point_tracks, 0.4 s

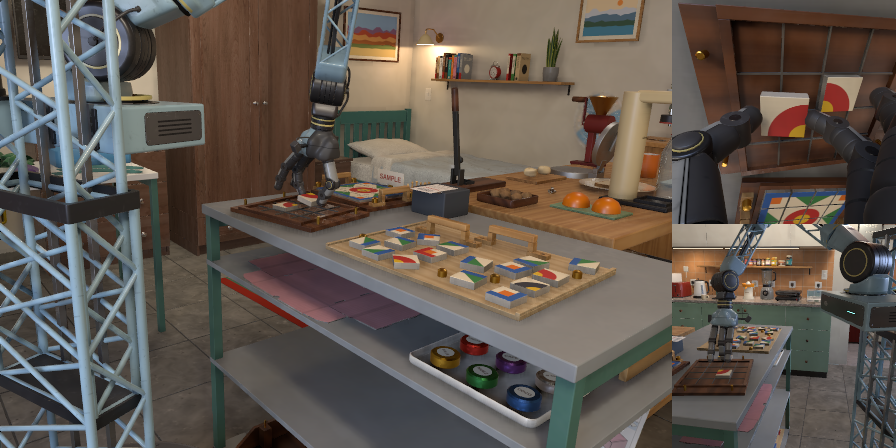R -63 -80 1462, -16 91 38, -74 -36 57, 45, tips 0 -36 176, 30 95 175, 0 33 178, -30 95 175. Camera 373, 3 -97 -26
0: (317.5, 148.7, 1.417)
1: (319.8, 196.9, 1.444)
2: (302.1, 188.7, 1.481)
3: (0.000, -0.036, 0.176)
4: (0.030, 0.095, 0.175)
5: (0.000, 0.033, 0.178)
6: (-0.030, 0.095, 0.175)

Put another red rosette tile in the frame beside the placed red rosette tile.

0: (308.0, 150.6, 1.426)
1: (307.7, 197.4, 1.458)
2: (294.3, 190.8, 1.486)
3: (0.000, -0.027, 0.174)
5: (0.000, 0.021, 0.175)
